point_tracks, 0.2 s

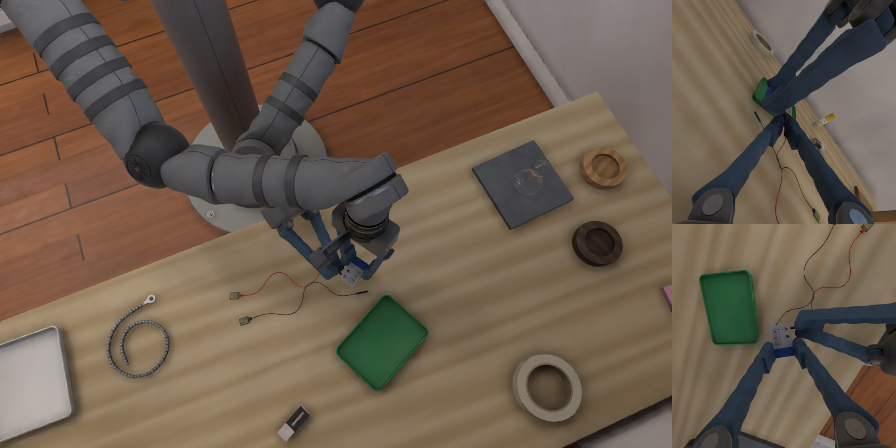R 42 70 846, -2 48 88, -80 -54 28, 29. L -7 82 865, 57 82 -2, -54 35 -77, 2. Camera 914, -2 -32 -95
0: (363.1, 230.8, 0.741)
1: (369.5, 269.7, 0.840)
2: (347.5, 254.5, 0.853)
10: (293.9, 214.2, 0.868)
11: (327.9, 270.8, 0.856)
12: (334.5, 265.6, 0.873)

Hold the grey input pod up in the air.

0: (362.6, 230.7, 0.743)
1: (362.1, 264.7, 0.846)
2: (352.7, 258.0, 0.851)
10: (298.3, 216.1, 0.865)
11: (333.1, 272.5, 0.854)
12: (339.0, 267.7, 0.870)
